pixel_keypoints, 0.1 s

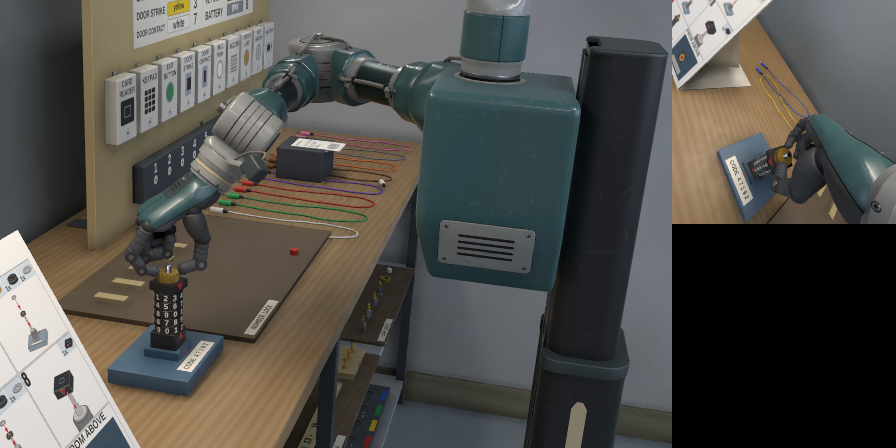R -219 70 1223, -7 94 32, -93 5 -36, 12, tips 17 28 106, 17 66 107, 6 44 70, -10 40 62, -21 40 55. Base. Camera 605, 6 -94 -32

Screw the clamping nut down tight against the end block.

R334454502341583499326585504t502519492i504483492m500500497r500500497l500500499 B500500500
